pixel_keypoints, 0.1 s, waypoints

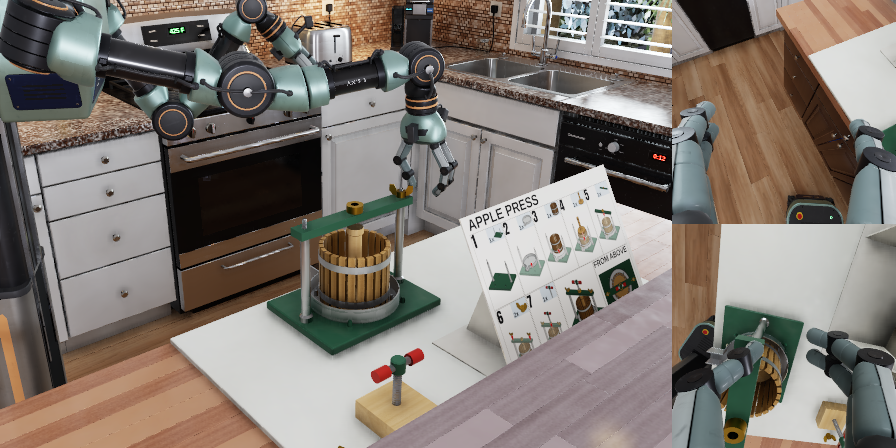R 172 -79 1353, 10 88 46, 82 20 -54, 42, tips 0 -29 145, 12 30 147, -12 30 146. L -37 -350 1683, 66 61 45, 20 43 -88, 126, tips 0 75 145, 12 -74 147, -12 -74 147. Base. Camera 746, 0 -91 -42

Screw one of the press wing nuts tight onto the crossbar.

R585331492576417490601423494t500510498i500500500m500500500 L449228499489293499478271499
